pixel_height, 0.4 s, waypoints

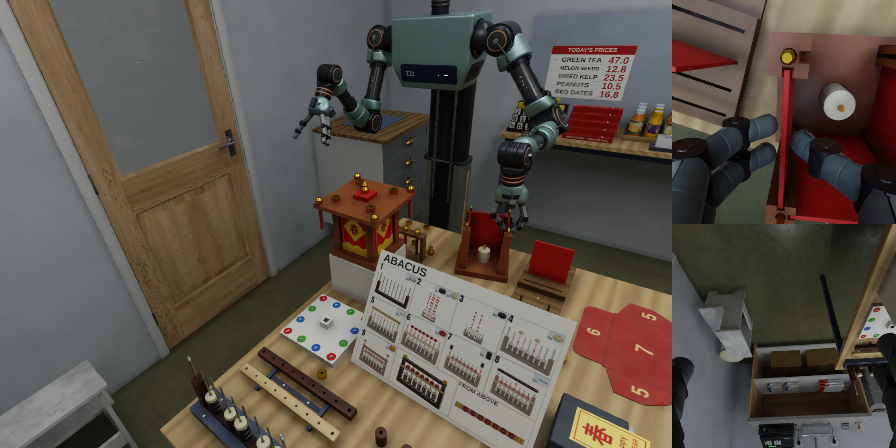R -127 417 1311, -36 83 -43, 77 0 -64, 126, tips 0 -75 146, 12 74 147, -12 74 147. L 482 638 973, 8 100 -2, -92 8 39, 9, tips 0 13 145, 12 -13 146, -12 -13 146. Base. Camera 795, -4 52 86, 100 8 0

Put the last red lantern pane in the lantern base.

R310137378500500500500i500500500m500500500 L510218186501508501506t500503500i500497500m500498500 B500500500
